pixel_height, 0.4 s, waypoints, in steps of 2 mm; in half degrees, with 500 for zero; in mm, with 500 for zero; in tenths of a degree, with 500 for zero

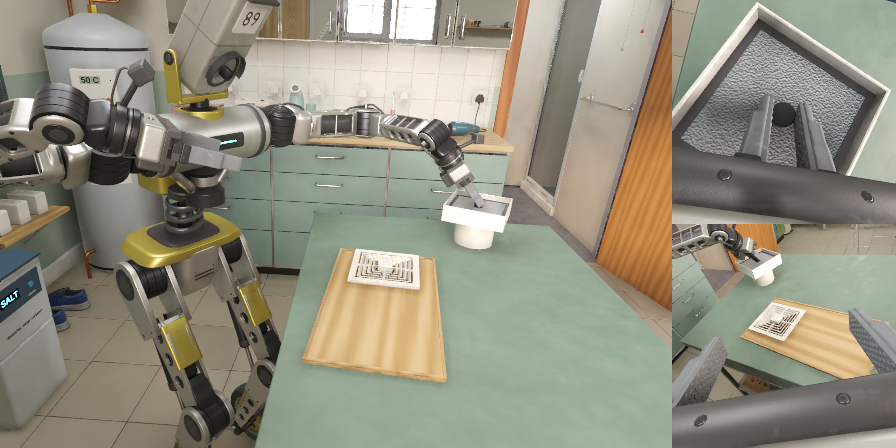R -167 171 665, 84 31 44, 47 0 -89, 110. L 383 377 1091, 64 77 -6, -9 0 -100, 20. Base. Camera 1334, 2 39 92, 100 -4 0

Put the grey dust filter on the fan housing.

R220153581 L477200477500499500518 B500500500
